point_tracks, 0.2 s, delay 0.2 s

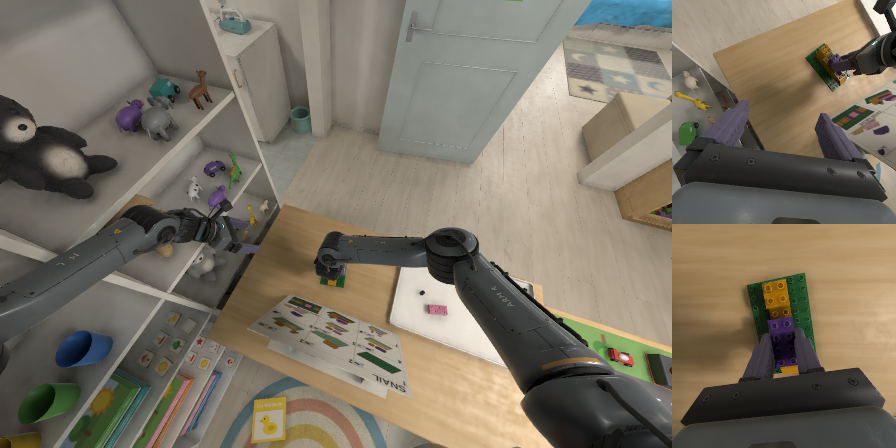R -7 163 867, 6 18 98, 99 14 -8, 31. L -283 42 731, 49 18 85, 53 72 -45, 94. Base. Camera 890, 0 -50 -87
0: (330.8, 265.4, 0.749)
1: (326.8, 264.1, 0.869)
2: (339.7, 266.1, 0.865)
10: (213.2, 230.3, 0.629)
11: (254.6, 249.3, 0.705)
12: (242.3, 223.2, 0.757)
base: (0.000, 0.000, 0.000)

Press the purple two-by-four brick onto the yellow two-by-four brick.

0: (330.8, 266.0, 0.754)
1: (330.6, 265.2, 0.873)
2: (335.7, 266.0, 0.871)
